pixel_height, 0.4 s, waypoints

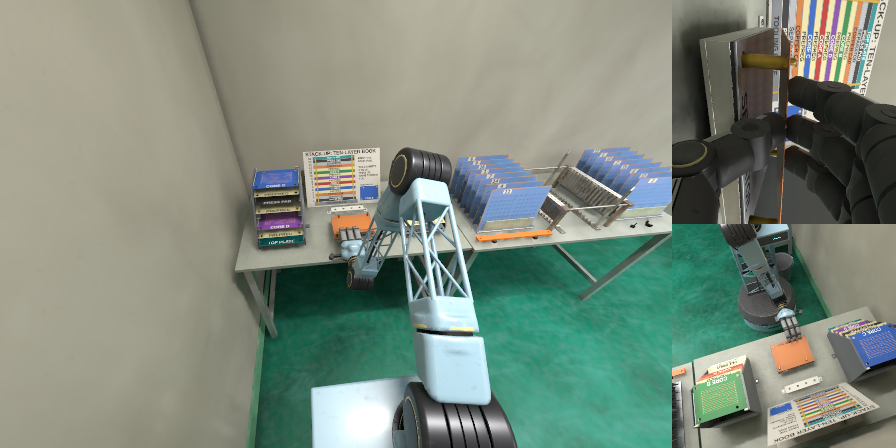R 54 802 795, -13 12 99, -1 -99 12, 0, tips 0 -9 174, 30 9 178, 0 9 177, -30 9 177. Base. Head -6 43. Camera 876, 0 68 73, 100 0 0

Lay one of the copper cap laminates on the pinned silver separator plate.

R347233069491500498500t500522489i500484492m500486494r500485493 B500500500
